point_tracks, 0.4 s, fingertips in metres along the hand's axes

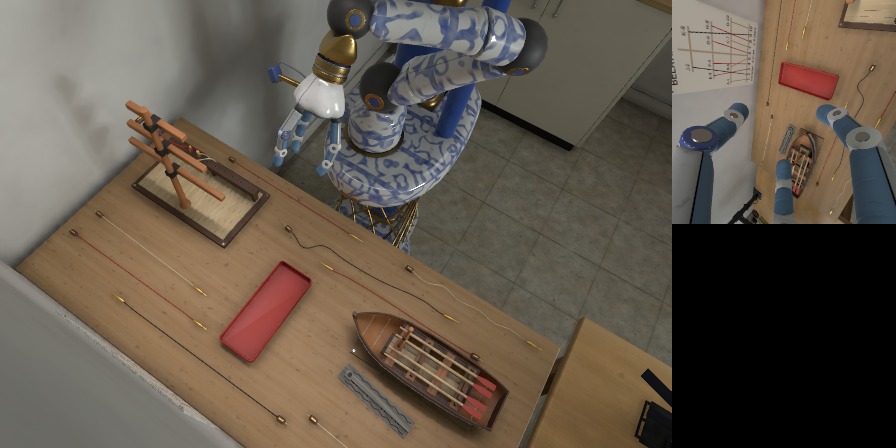R -65 -127 864, -35 79 51, 69 -15 71, 76, tips 0 -48 154, 39 23 154, -39 22 154. Base. Camera 1152, 6 -47 -88
0: (321.5, 92.1, 0.804)
1: (279.1, 154.3, 0.831)
2: (318.3, 152.1, 0.898)
3 thumb: (0.000, -0.048, 0.154)
4 index: (0.039, 0.023, 0.154)
5 middle: (-0.039, 0.022, 0.154)
base: (0.000, 0.000, 0.000)

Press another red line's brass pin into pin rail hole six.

0: (321.5, 92.1, 0.804)
1: (264.0, 155.3, 0.807)
2: (330.5, 151.5, 0.922)
3 thumb: (0.000, -0.083, 0.147)
4 index: (0.071, 0.040, 0.147)
5 middle: (-0.071, 0.041, 0.147)
